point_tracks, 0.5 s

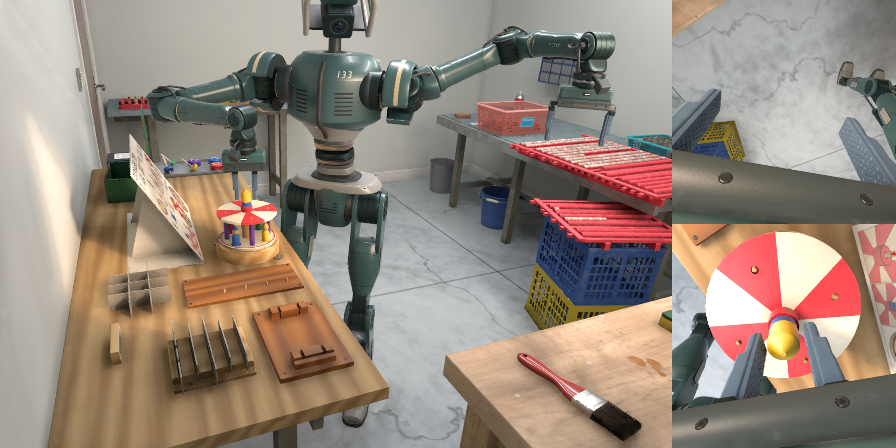R -245 -80 1329, -3 91 41, -99 3 -13, 36. L 575 -207 1178, -3 91 40, -95 -15 27, 110. Base. Camera 642, 3 -91 -40
0: (242.7, 150.6, 1.280)
1: (255.2, 193.4, 1.333)
2: (234.4, 193.8, 1.325)
10: (585.3, 85.9, 1.130)
11: (544.8, 134.2, 1.196)
12: (603.2, 139.9, 1.160)
base: (0.000, 0.000, 0.000)

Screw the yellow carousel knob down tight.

0: (242.8, 150.7, 1.280)
1: (248.5, 193.5, 1.330)
2: (241.1, 193.6, 1.328)
10: (585.4, 85.9, 1.130)
11: (544.8, 134.3, 1.196)
12: (603.2, 139.9, 1.160)
